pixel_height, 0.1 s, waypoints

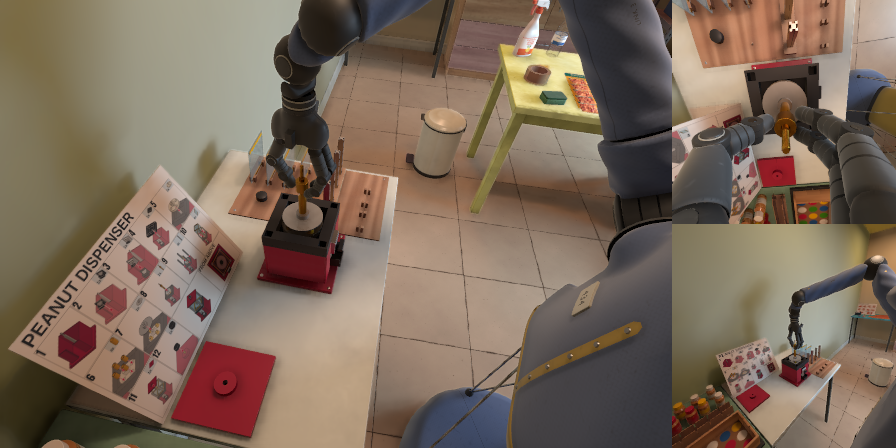R -46 531 598, 0 100 0, 94 0 -35, 26, tips 0 -25 176, 15 24 178, -15 24 178. Base. Camera 788, 4 74 67, 100 -5 0

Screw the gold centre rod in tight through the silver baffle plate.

R300183257499404501499t500501500i500499500m500500500 B500500500
